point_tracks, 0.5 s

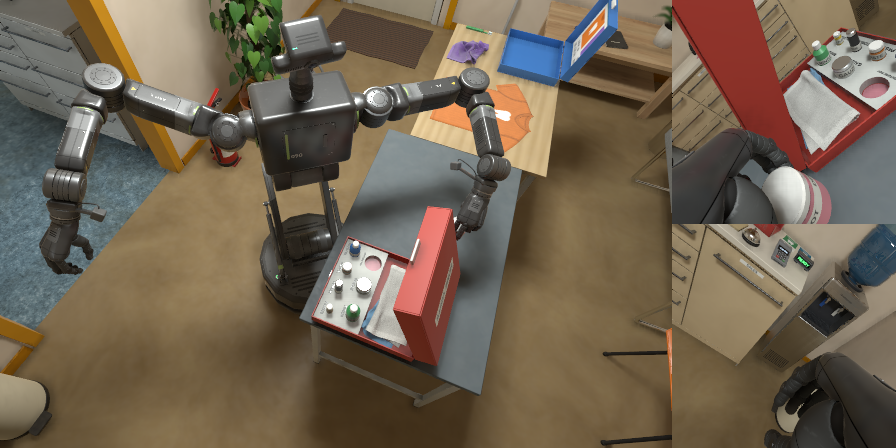R -656 100 954, -3 53 85, -44 76 -48, 24, tips 15 27 124, 21 67 125, 4 66 125, -12 67 122, -28 69 109. L 392 12 1187, -2 53 85, 45 -75 48, 50, tips 15 -8 124, 24 -74 125, 7 -74 125, -10 -41 57, -22 -41 52. Base. Camera 1949, 3 -52 -85
0: (52.6, 238.6, 0.852)
1: (88.1, 254.7, 0.964)
2: (74.9, 268.4, 0.943)
3: (0.015, 0.027, 0.124)
4: (0.021, 0.067, 0.125)
5: (0.004, 0.066, 0.125)
6: (-0.012, 0.067, 0.122)
7: (-0.028, 0.069, 0.109)
10: (469.0, 205.8, 1.085)
11: (459.8, 218.7, 1.204)
12: (453.4, 235.3, 1.170)
13: (0.015, -0.008, 0.124)
14: (0.024, -0.074, 0.125)
15: (0.007, -0.074, 0.125)
16: (-0.010, -0.041, 0.057)
17: (-0.022, -0.041, 0.052)
base: (0.000, 0.000, 0.000)

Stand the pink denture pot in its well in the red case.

0: (52.4, 239.0, 0.852)
1: (87.9, 254.9, 0.964)
2: (74.7, 268.7, 0.943)
5: (0.004, 0.067, 0.125)
6: (-0.013, 0.067, 0.122)
7: (-0.027, 0.069, 0.110)
10: (424.5, 202.5, 1.103)
11: (420.1, 217.8, 1.217)
12: (411.1, 229.0, 1.194)
13: (0.016, -0.028, 0.122)
14: (0.023, -0.064, 0.123)
15: (0.006, -0.065, 0.123)
16: (-0.010, -0.042, 0.057)
17: (-0.021, -0.042, 0.051)
